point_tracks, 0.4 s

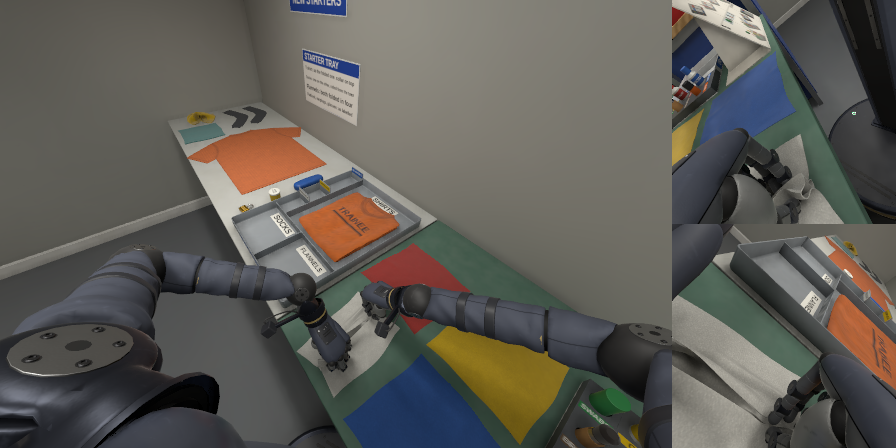R 101 259 714, -1 71 70, -67 -53 52, 6, tips 16 29 123, 21 44 123, 4 55 124, -13 49 122, -28 51 110. L -19 350 618, 2 73 68, -67 -50 55, 8, tips 16 -34 122, 21 -53 124, 4 -60 124, -12 -55 122, -28 -56 109. Base. Head 24 44. Camera 695, 0 -72 -69
0: (374.3, 289.5, 0.629)
1: (372.3, 313.6, 0.707)
2: (365.9, 307.4, 0.720)
3: (0.016, 0.029, 0.123)
4: (0.021, 0.044, 0.123)
5: (0.004, 0.055, 0.124)
6: (-0.013, 0.049, 0.122)
7: (-0.028, 0.051, 0.110)
10: (325.5, 340.7, 0.537)
11: (324.1, 355.3, 0.626)
12: (331.1, 364.0, 0.611)
13: (0.016, -0.034, 0.122)
14: (0.021, -0.053, 0.124)
15: (0.004, -0.060, 0.124)
16: (-0.012, -0.055, 0.122)
17: (-0.028, -0.056, 0.109)
base: (0.000, 0.000, 0.000)
head: (0.419, 0.767)

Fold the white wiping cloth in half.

0: (374.0, 290.2, 0.632)
1: (372.4, 314.5, 0.709)
2: (365.5, 307.8, 0.724)
3: (0.015, 0.026, 0.123)
4: (0.020, 0.045, 0.124)
5: (0.004, 0.050, 0.125)
6: (-0.012, 0.047, 0.122)
7: (-0.027, 0.049, 0.110)
10: (324.7, 340.3, 0.541)
11: (322.9, 354.1, 0.631)
12: (330.5, 363.7, 0.614)
13: (0.015, -0.029, 0.124)
15: (0.004, -0.058, 0.125)
16: (-0.012, -0.051, 0.122)
17: (-0.028, -0.052, 0.109)
head: (0.417, 0.767)
